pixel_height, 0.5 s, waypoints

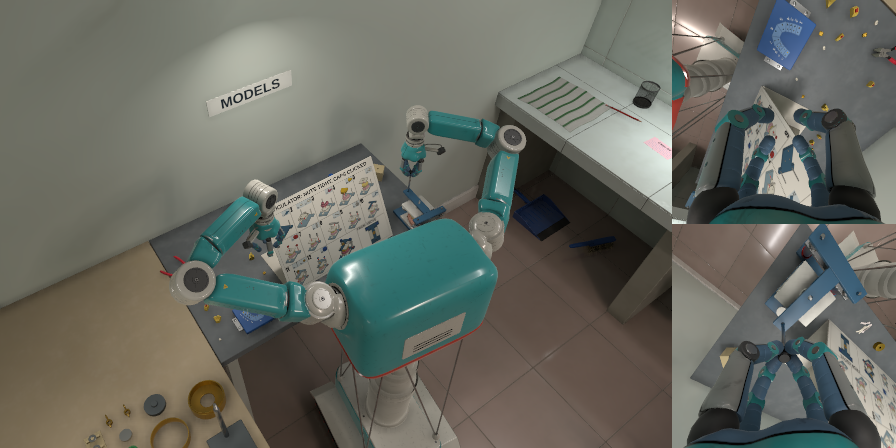R 273 1277 1307, 3 100 -4, -85 0 -52, 9, tips 0 -10 123, 11 0 124, 0 12 123, -12 0 123. L -180 1244 959, 0 100 0, -94 0 -33, 34, tips 0 23 123, 24 0 123, 0 -24 123, -23 0 124. Base. Camera 1474, 1 77 64, 100 -2 0

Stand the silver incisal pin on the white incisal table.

R409177167500500500491t500508496i487500493m500488494r510500495 L266245230500500500499t500499500i500500500m500500500r500500500 B500500500
